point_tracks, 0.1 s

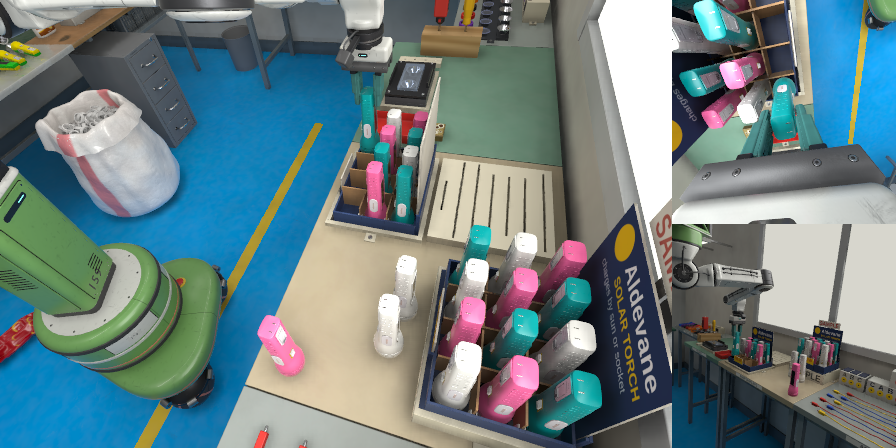R 71 -278 798, 11 62 78, -94 -18 28, 34. Base. Camera 630, -11 -62 -78
0: (364.9, 41.6, 0.704)
1: (379.5, 97.6, 0.790)
2: (355.7, 95.6, 0.805)
base: (0.000, 0.000, 0.000)

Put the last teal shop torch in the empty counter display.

0: (365.6, 52.5, 0.719)
1: (372.4, 105.5, 0.810)
2: (363.7, 104.8, 0.816)
